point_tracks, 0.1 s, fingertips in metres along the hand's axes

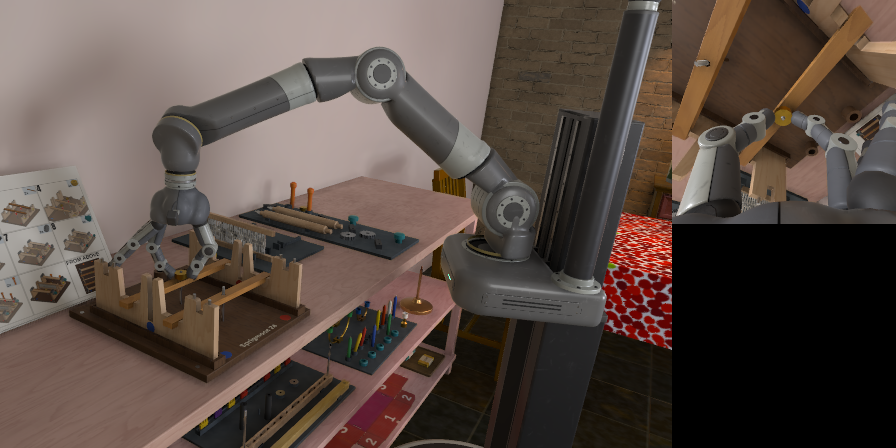R -320 91 1100, -9 95 30, -99 -7 -8, 21, tips 0 -24 176, 30 124 157, 0 20 177, -30 123 158. Base. Camera 543, 9 -95 -30
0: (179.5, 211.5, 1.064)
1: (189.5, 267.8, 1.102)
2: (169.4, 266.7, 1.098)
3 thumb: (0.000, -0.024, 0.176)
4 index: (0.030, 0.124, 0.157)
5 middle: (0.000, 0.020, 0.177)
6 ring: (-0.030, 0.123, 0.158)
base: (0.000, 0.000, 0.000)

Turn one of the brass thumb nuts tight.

0: (179.5, 211.4, 1.064)
1: (185.2, 267.5, 1.101)
2: (173.6, 266.8, 1.099)
3 thumb: (0.000, 0.005, 0.163)
4 index: (0.030, 0.117, 0.163)
5 middle: (0.000, -0.021, 0.155)
6 ring: (-0.030, 0.115, 0.164)
